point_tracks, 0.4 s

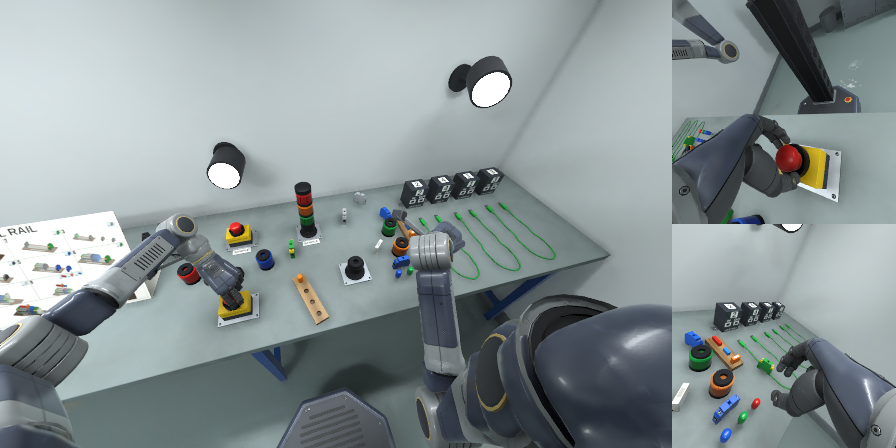R 271 56 637, 7 39 92, 78 -60 20, 28, tips 15 26 124, 24 68 125, 7 69 125, -10 40 66, -21 39 59. L -310 212 652, 0 68 73, -81 -43 40, 45, tips 15 -17 124, 24 -77 125, 7 -76 126, -10 -40 61, -22 -40 55. Base. Camera 1517, 0 -68 -73
0: (446.5, 226.6, 0.527)
1: (424.4, 247.7, 0.633)
2: (436.0, 237.4, 0.642)
3: (0.015, 0.026, 0.124)
4: (0.024, 0.068, 0.125)
5: (0.007, 0.069, 0.125)
6: (-0.010, 0.040, 0.066)
7: (-0.021, 0.039, 0.059)
10: (212.1, 274.8, 0.565)
11: (221.9, 289.9, 0.665)
12: (235.6, 302.3, 0.639)
13: (0.015, -0.017, 0.124)
14: (0.024, -0.077, 0.125)
15: (0.007, -0.076, 0.126)
16: (-0.010, -0.040, 0.061)
17: (-0.022, -0.040, 0.055)
base: (0.000, 0.000, 0.000)

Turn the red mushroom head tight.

0: (446.6, 226.6, 0.527)
1: (424.4, 247.7, 0.633)
2: (436.0, 237.5, 0.642)
4: (0.023, 0.068, 0.125)
7: (-0.021, 0.039, 0.060)
10: (212.0, 274.7, 0.564)
11: (217.0, 298.4, 0.647)
12: (239.9, 293.4, 0.657)
13: (0.015, -0.018, 0.124)
16: (-0.010, -0.041, 0.065)
17: (-0.021, -0.039, 0.058)
